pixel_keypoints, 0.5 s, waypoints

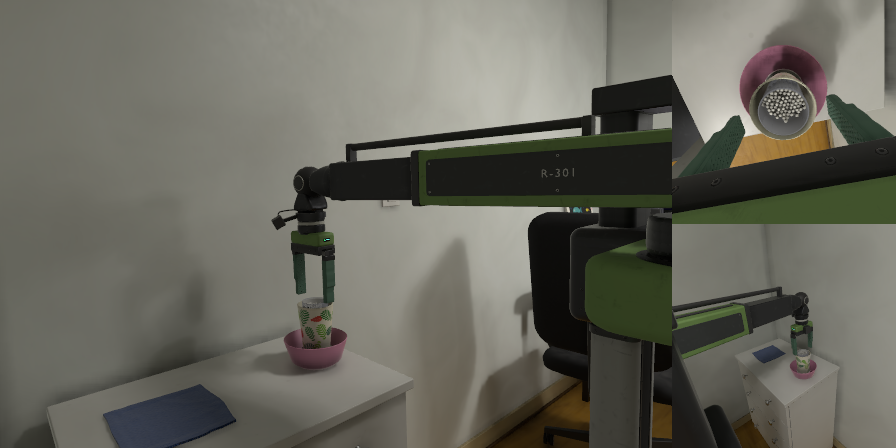R -51 161 1022, 4 99 10, -62 -6 78, 100. Camera 426, -4 -99 -10

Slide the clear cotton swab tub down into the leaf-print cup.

R474488495492570494462560495
